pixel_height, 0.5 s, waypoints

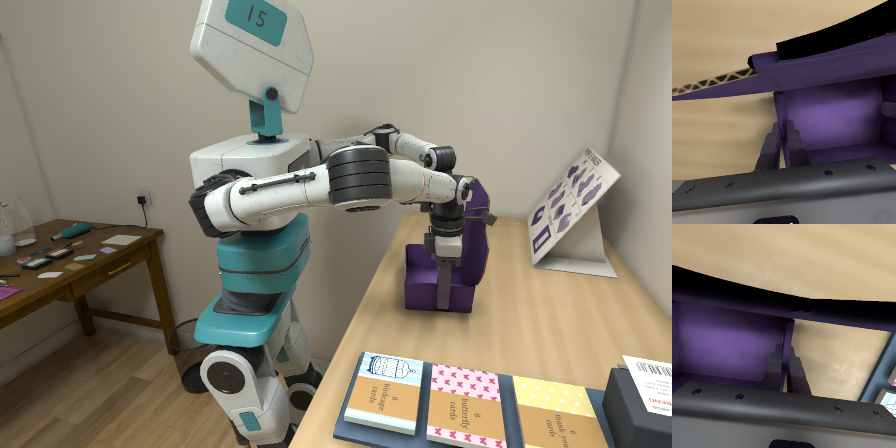R 219 472 744, 0 100 0, -17 0 -98, 9. L 253 452 949, 0 100 0, -18 0 -98, 13. Base. Camera 498, -1 35 94, 100 4 0

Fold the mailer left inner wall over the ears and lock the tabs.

R441300026501500500517 L434254041500500500495
